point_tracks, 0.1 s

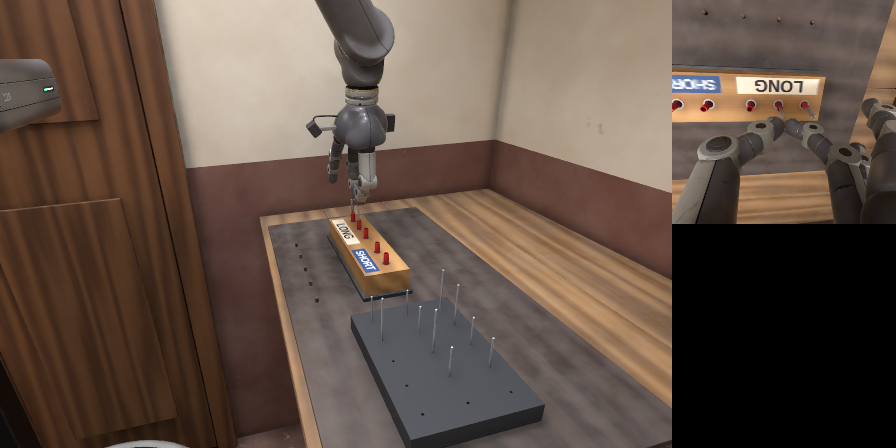R 46 -65 795, 0 87 50, -25 -48 84, 0, tips 0 -11 175, 30 95 176, 0 10 178, -30 95 176. Camera 397, -3 -92 -40
0: (359.6, 132.5, 0.735)
1: (359.4, 192.8, 0.787)
2: (356.5, 188.7, 0.804)
3: (0.000, -0.011, 0.175)
4: (0.030, 0.095, 0.176)
5: (0.000, 0.010, 0.178)
6: (-0.030, 0.095, 0.176)

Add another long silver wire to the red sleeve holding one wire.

0: (359.1, 139.5, 0.741)
1: (359.0, 199.0, 0.792)
2: (356.1, 194.8, 0.809)
3: (0.000, -0.012, 0.175)
5: (0.000, 0.011, 0.178)
